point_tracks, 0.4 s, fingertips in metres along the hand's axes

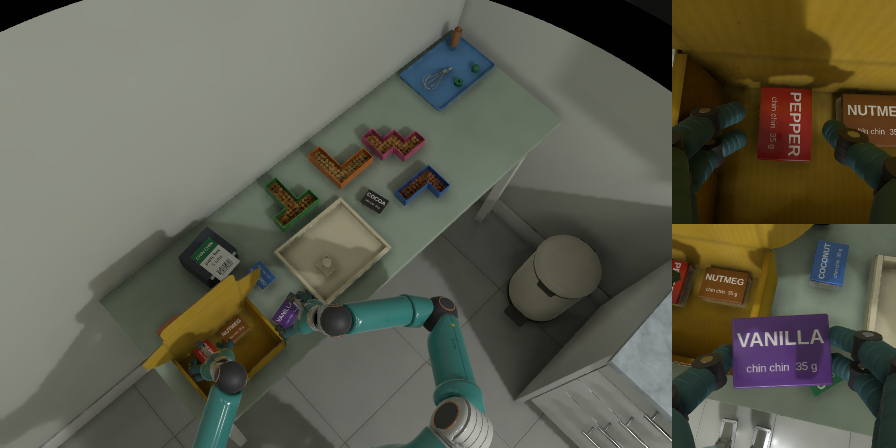R -118 230 1611, -51 6 86, 54 -76 37, 67, tips 0 -44 145, 12 40 146, -12 40 146. L -331 341 1634, -40 -2 91, 72 -62 31, 58, tips 0 39 146, 12 -37 147, -12 -37 147. Base. Camera 1714, 5 -40 -91
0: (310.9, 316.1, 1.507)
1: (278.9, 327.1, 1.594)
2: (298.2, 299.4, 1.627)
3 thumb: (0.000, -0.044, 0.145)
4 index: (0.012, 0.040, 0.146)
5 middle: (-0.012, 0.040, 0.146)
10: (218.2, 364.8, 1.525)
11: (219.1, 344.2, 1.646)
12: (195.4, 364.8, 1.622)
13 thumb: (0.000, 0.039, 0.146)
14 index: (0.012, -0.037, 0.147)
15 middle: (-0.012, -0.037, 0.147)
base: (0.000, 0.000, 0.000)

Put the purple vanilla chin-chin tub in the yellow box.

0: (272.3, 335.1, 1.493)
1: (246.8, 339.6, 1.590)
2: (267.4, 319.3, 1.615)
3 thumb: (0.000, -0.035, 0.145)
4 index: (0.012, 0.033, 0.146)
5 middle: (-0.012, 0.033, 0.146)
10: (200.9, 372.4, 1.457)
11: (205.8, 349.3, 1.579)
12: (178.8, 368.5, 1.557)
13 thumb: (0.000, 0.038, 0.146)
